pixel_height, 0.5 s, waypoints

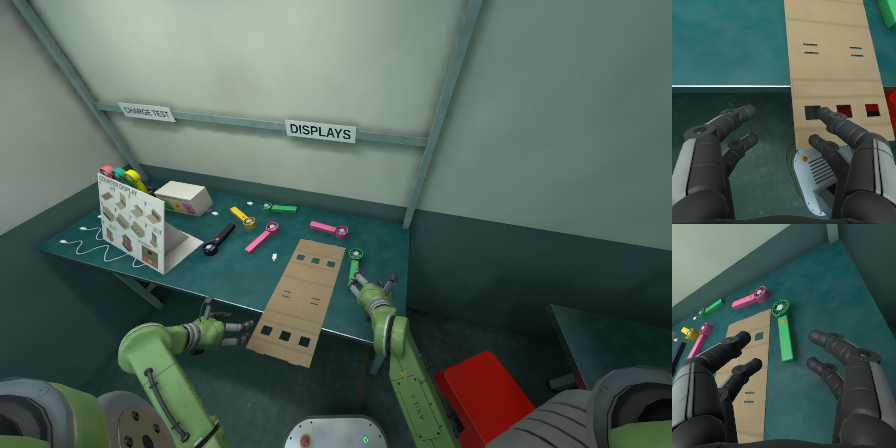R 100 630 375, -7 56 83, 86 45 -23, 64, tips 18 -45 147, 18 35 147, -18 35 147, -18 -35 147. L -302 697 267, 31 82 48, 93 -15 -34, 68, tips 18 45 147, 18 -39 147, -18 -39 147, -18 39 147. Base. Camera 767, 0 70 71, 100 0 0

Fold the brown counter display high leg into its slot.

R358267122544499525469t500518500i500485500m500485500r500515500 L255319060491481530484t500490500i500509499m500509499r500491499 B500500500
